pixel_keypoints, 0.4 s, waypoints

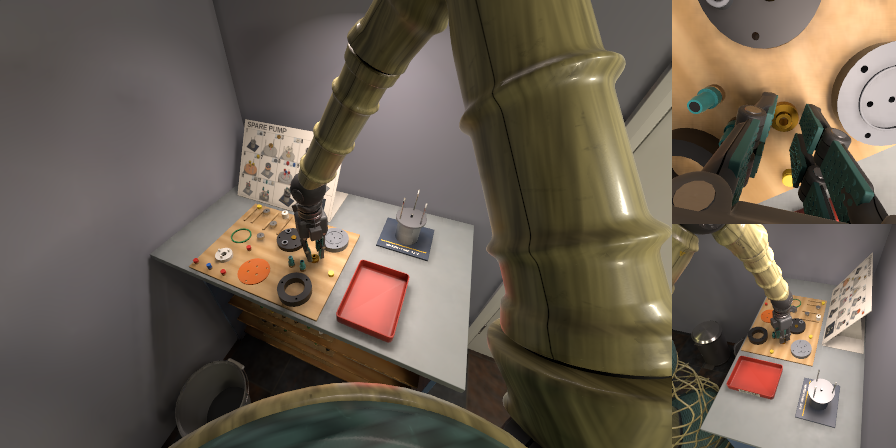R -68 81 779, 0 73 68, 94 -24 26, 25. Base. Head -13 43. Camera 1521, 0 -73 -68

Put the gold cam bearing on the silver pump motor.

R474500512470545511484539511 B500500500
